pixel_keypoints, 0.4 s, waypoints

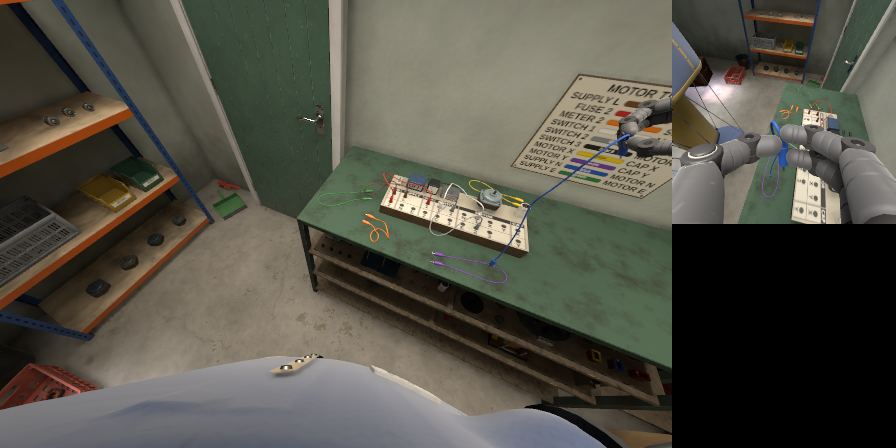R 569 -163 443, -74 23 63, 28 -75 60, 1, tips 0 -14 159, 15 5 160, -15 14 161. Base. Camera 751, -1 -62 -79

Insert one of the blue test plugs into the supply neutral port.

R879325499786379504783373496t500506496i500496498m500494497 B500500500
